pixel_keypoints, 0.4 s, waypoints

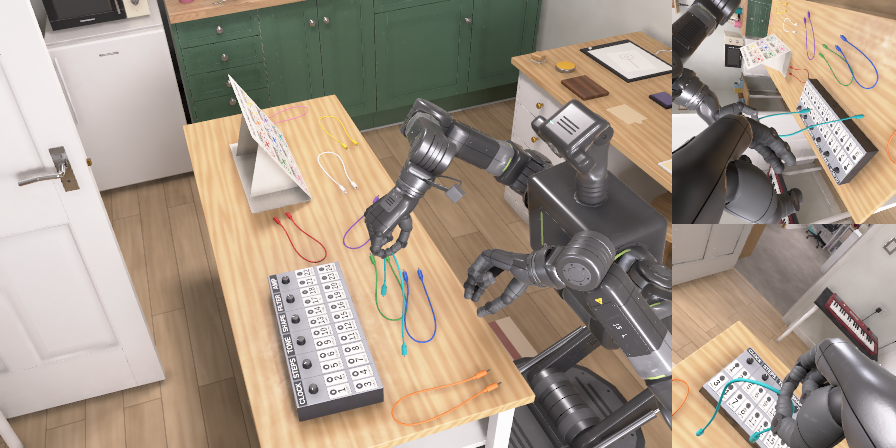R 107 61 1287, 6 78 63, -88 34 -33, 0, tips 18 41 106, 20 49 106, 7 45 63, -10 43 56, -22 42 51. L 250 136 1139, -58 71 40, 22 60 -77, 24, tips 15 -27 124, 24 -66 125, 6 -66 126, -10 -40 66, -22 -39 60. Base. Camera 1213, -6 -77 -63

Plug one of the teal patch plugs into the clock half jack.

R552486512557553511548558511t503520486i504482487m500500501r500500500l501499500 L676566548635644546625616549t500501501i500500500m500500500r500500500l500500500 B500500500
